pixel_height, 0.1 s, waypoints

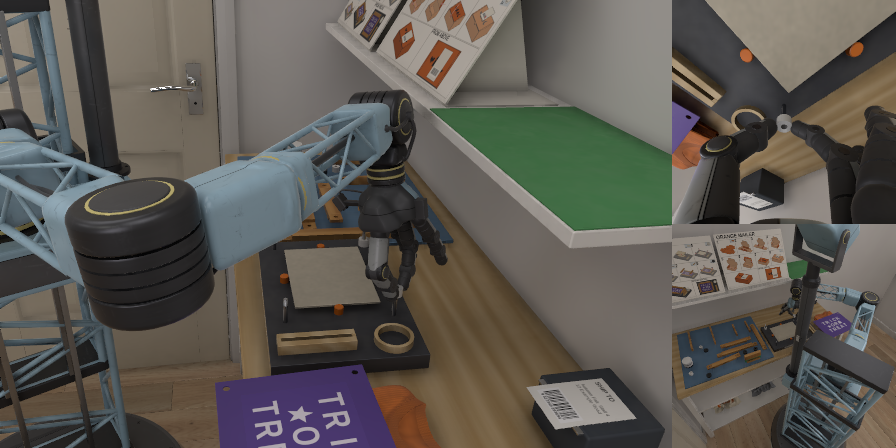R 124 526 840, 17 98 -12, 56 0 83, 17, tips 0 -21 176, 30 110 169, 0 19 178, -30 110 168. Base. Camera 621, 2 45 89, 100 -4 0

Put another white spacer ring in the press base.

R396283092500498500485t500505498i500500500m500494498r500500500 B500500500
